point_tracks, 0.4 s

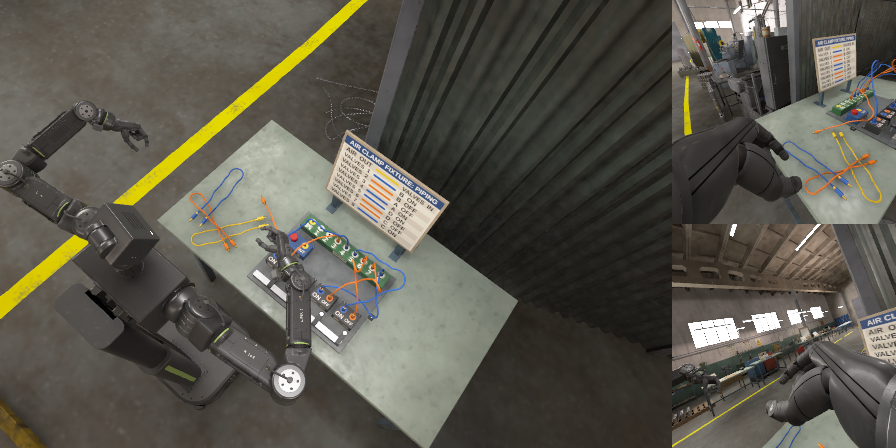R -236 34 1361, -87 -32 37, 36 -93 4, 14, tips 13 21 105, 12 58 106, 5 37 63, -8 33 55, -18 33 50. L -694 -277 1530, 25 78 58, -80 50 -32, 14, tips 13 -21 105, 12 -58 105, 6 -37 62, -8 -34 55, -18 -33 50. Base. Camera 1652, 10 -42 -90
0: (292.0, 246.9, 1.317)
1: (258.4, 238.9, 1.361)
2: (262.4, 228.8, 1.362)
3: (0.013, 0.021, 0.105)
4: (0.012, 0.058, 0.106)
5: (0.005, 0.037, 0.063)
6: (-0.008, 0.033, 0.055)
7: (-0.018, 0.033, 0.050)
10: (121.9, 114.0, 1.461)
11: (135.5, 147.2, 1.525)
12: (144.6, 143.0, 1.536)
13: (0.013, -0.021, 0.105)
14: (0.012, -0.058, 0.105)
15: (0.006, -0.037, 0.062)
16: (-0.008, -0.034, 0.055)
17: (-0.018, -0.033, 0.050)
base: (0.000, 0.000, 0.000)

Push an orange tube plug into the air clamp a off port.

0: (277.8, 230.7, 1.423)
1: (249.3, 221.0, 1.475)
2: (255.3, 213.2, 1.485)
6: (-0.008, 0.033, 0.054)
10: (121.8, 114.0, 1.461)
11: (135.6, 147.2, 1.525)
12: (144.5, 143.0, 1.536)
13: (0.013, -0.021, 0.104)
15: (0.006, -0.037, 0.061)
17: (-0.018, -0.033, 0.049)
